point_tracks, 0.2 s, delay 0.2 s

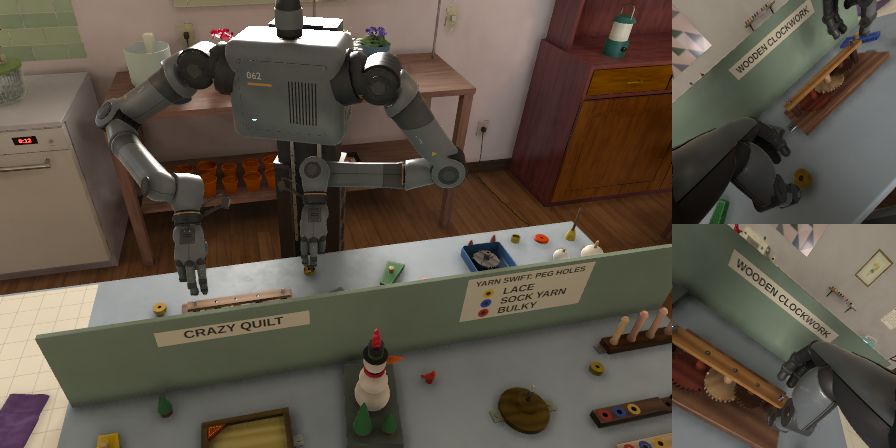R -317 136 1156, 2 87 50, 14 49 -86, 41, tips 16 18 124, 26 75 125, 6 75 125, -13 40 66. L -71 81 1305, -2 80 60, -5 -60 80, 40, tips 16 -18 124, 26 -75 125, 6 -75 124, -13 -40 67. Base. Camera 913, 1 -80 -60
0: (192.2, 237.3, 1.096)
1: (201.5, 273.3, 1.182)
2: (199.1, 288.5, 1.130)
3: (0.016, 0.018, 0.124)
4: (0.026, 0.075, 0.125)
5: (0.006, 0.075, 0.125)
6: (-0.013, 0.040, 0.066)
10: (307.8, 216.9, 1.233)
11: (308.1, 246.2, 1.329)
12: (308.2, 260.8, 1.281)
13: (0.016, -0.018, 0.124)
14: (0.026, -0.075, 0.125)
15: (0.006, -0.075, 0.124)
16: (-0.013, -0.040, 0.067)
base: (0.000, 0.000, 0.000)

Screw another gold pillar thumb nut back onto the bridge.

0: (156.2, 243.7, 1.110)
1: (167.7, 277.0, 1.199)
2: (161.8, 293.2, 1.148)
3: (0.017, 0.018, 0.124)
4: (0.026, 0.074, 0.125)
6: (-0.013, 0.041, 0.066)
10: (307.9, 217.0, 1.233)
11: (308.2, 246.3, 1.329)
12: (308.3, 261.0, 1.281)
13: (0.017, -0.018, 0.124)
14: (0.026, -0.075, 0.124)
15: (0.006, -0.075, 0.125)
